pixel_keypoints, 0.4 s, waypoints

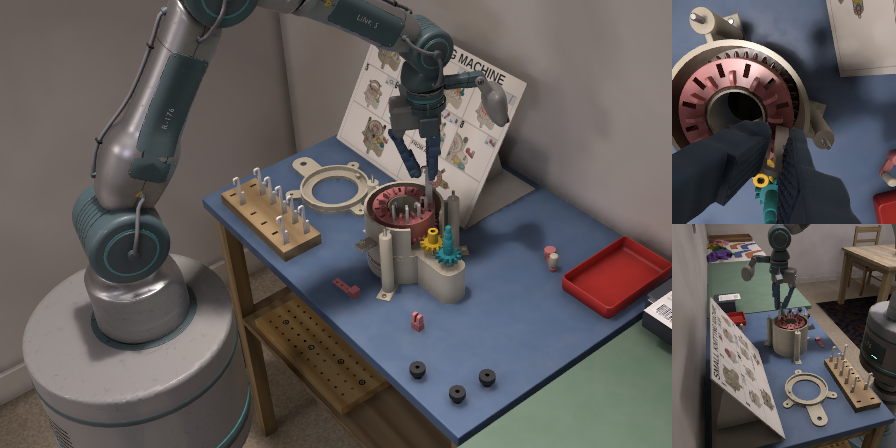R 160 -94 1621, 9 77 63, 99 -12 0, 11. Base. Camera 1160, -8 -77 -63

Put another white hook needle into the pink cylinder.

R588353511585439511596436511 B500500500
